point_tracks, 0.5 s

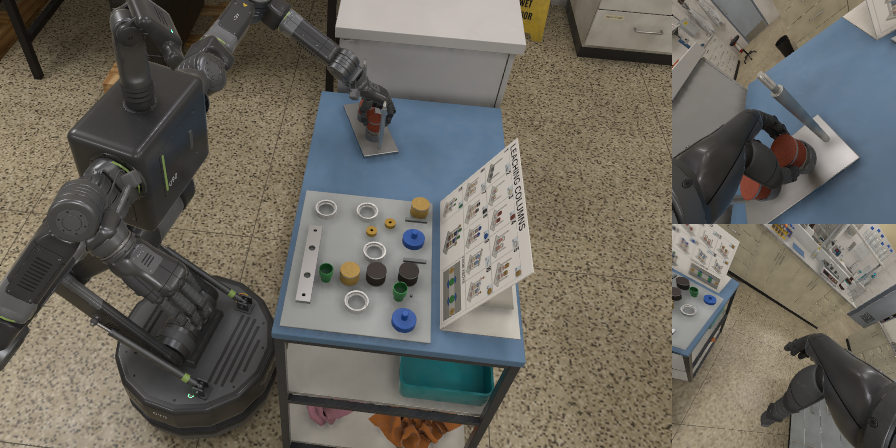R -268 125 1009, -4 65 76, 95 27 -18, 96, tips 15 -12 123, 21 106 124, 4 106 125, -13 107 122, -28 104 102. L 120 -311 1869, -3 65 76, -99 7 -10, 43, tips 16 -17 125, 24 -76 125, 7 -75 125, -10 -43 56, -22 -41 51. Base. Camera 1283, 3 -65 -76
0: (157.7, 254.3, 0.919)
1: (139.4, 289.3, 1.020)
2: (203.1, 309.8, 0.999)
3: (0.015, -0.012, 0.123)
4: (0.021, 0.106, 0.124)
5: (0.004, 0.106, 0.125)
6: (-0.013, 0.107, 0.122)
7: (-0.028, 0.104, 0.102)
10: (378.1, 87.7, 1.778)
11: (364.3, 120.7, 1.866)
12: (385.0, 119.6, 1.872)
13: (0.016, -0.017, 0.125)
14: (0.024, -0.076, 0.125)
15: (0.007, -0.075, 0.125)
16: (-0.010, -0.043, 0.056)
17: (-0.022, -0.041, 0.051)
base: (0.000, 0.000, 0.000)

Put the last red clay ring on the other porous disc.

0: (157.6, 254.3, 0.919)
1: (139.3, 289.3, 1.020)
2: (203.0, 309.8, 0.999)
10: (377.6, 91.1, 1.788)
11: (366.4, 123.8, 1.876)
12: (382.1, 122.9, 1.880)
13: (0.017, -0.032, 0.122)
14: (0.023, -0.068, 0.124)
15: (0.006, -0.068, 0.123)
17: (-0.021, -0.041, 0.052)
